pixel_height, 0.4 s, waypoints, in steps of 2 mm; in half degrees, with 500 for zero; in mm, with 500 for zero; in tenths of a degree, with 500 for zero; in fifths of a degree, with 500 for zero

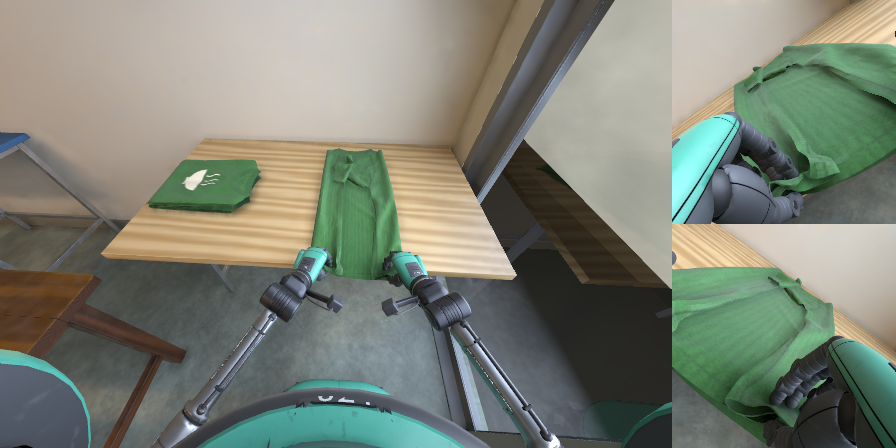R 147 565 317, -17 92 35, -12 -37 92, 16, tips 15 30 124, 21 59 126, 4 65 126, -13 63 121, -27 61 109. L -30 565 330, 21 92 33, -21 38 -90, 12, tips 15 -34 125, 21 -57 127, 4 -64 126, -13 -60 122, -28 -60 109. Base. Head 3 46. Camera 1378, 0 75 66, 100 0 0

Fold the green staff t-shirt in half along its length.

R388272407500500500484t500507500i500490499m500491500r500493500l500492500 L325269407499500500488t500492499i500511498m500509499r500509500l501510500
